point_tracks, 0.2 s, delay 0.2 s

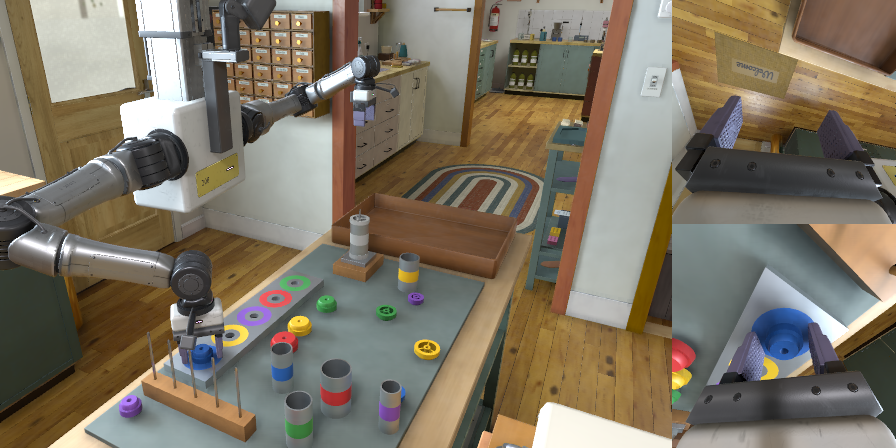R -268 253 1026, 0 92 40, -96 11 -26, 56. L 98 -358 1760, 0 92 40, -36 37 -86, 94. Base. Camera 1513, 0 -92 -40
0: (194.3, 298.2, 0.977)
1: (220.1, 346.4, 1.035)
2: (181.1, 353.0, 1.016)
10: (364.4, 82.6, 1.712)
11: (358.2, 121.9, 1.712)
12: (368.4, 115.2, 1.809)
base: (0.000, 0.000, 0.000)

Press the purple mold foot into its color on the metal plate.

0: (188.7, 271.3, 0.949)
1: (215.6, 322.5, 1.007)
2: (175.4, 328.5, 0.988)
10: (364.4, 82.6, 1.712)
11: (358.1, 121.9, 1.712)
12: (368.4, 115.3, 1.809)
